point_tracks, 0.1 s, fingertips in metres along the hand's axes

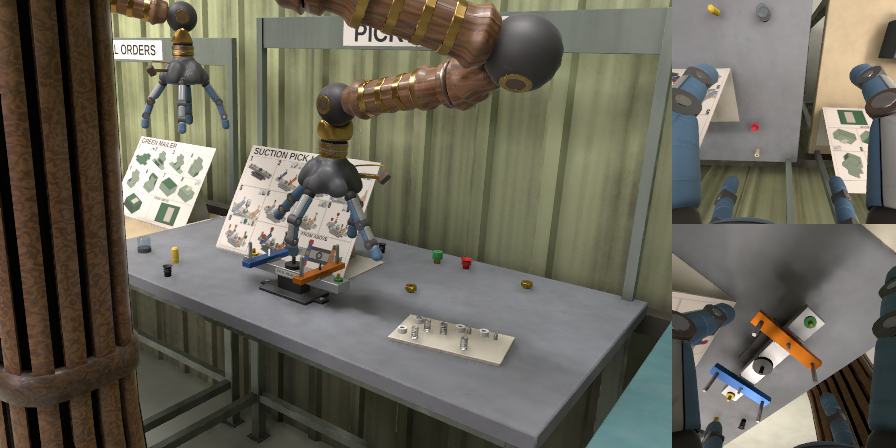R -24 32 1283, -9 94 33, -67 18 -72, 157, tips 0 -88 179, 139 0 163, 0 88 179, -141 0 161. L -422 -283 1719, -3 96 26, -99 1 -15, 195, tips 0 110 179, 110 0 179, 0 -109 179, -110 0 179. Base. Camera 507, 3 -96 -26
0: (328.9, 183.1, 1.244)
1: (351.0, 230.0, 1.347)
2: (293.4, 247.1, 1.219)
3 thumb: (0.000, -0.088, 0.179)
4 index: (0.139, 0.000, 0.163)
5 middle: (0.000, 0.088, 0.179)
6 ring: (-0.141, 0.000, 0.161)
10: (183.2, 78.2, 1.687)
11: (145.3, 121.7, 1.703)
12: (223.9, 122.5, 1.734)
13 thumb: (0.000, 0.110, 0.179)
14 index: (0.110, 0.000, 0.179)
15 middle: (0.000, -0.109, 0.179)
16 ring: (-0.110, 0.000, 0.179)
base: (0.000, 0.000, 0.000)

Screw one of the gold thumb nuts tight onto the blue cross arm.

0: (338.3, 178.8, 1.248)
1: (364.1, 226.9, 1.344)
2: (299.8, 241.0, 1.232)
4 index: (0.144, 0.000, 0.160)
5 middle: (0.000, 0.089, 0.179)
6 ring: (-0.145, 0.000, 0.158)
10: (183.4, 78.2, 1.687)
11: (145.4, 121.7, 1.703)
12: (224.0, 122.5, 1.735)
15 middle: (0.000, -0.110, 0.179)
